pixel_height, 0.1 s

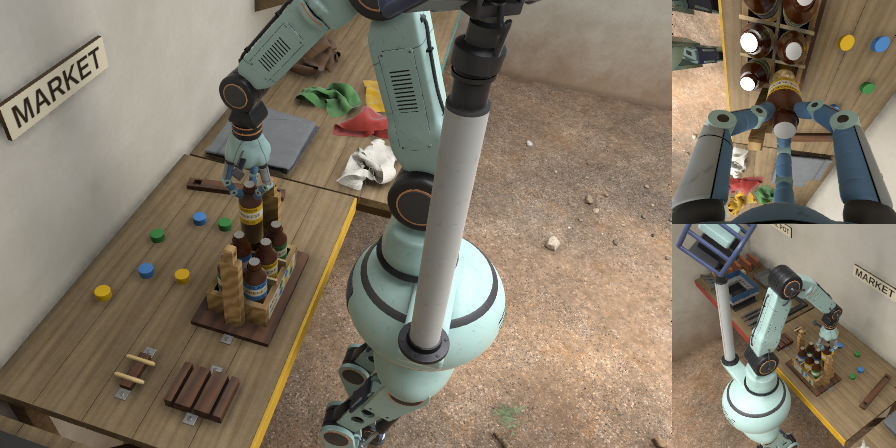R -123 787 915, 1 100 1, -81 0 59, 25, tips 0 -20 146, 18 11 146, -18 11 146. Base. Camera 1041, 6 69 72, 100 -8 0

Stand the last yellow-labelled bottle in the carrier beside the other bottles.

R249191249497500502485t500513494i484489491m515492492 B500500500
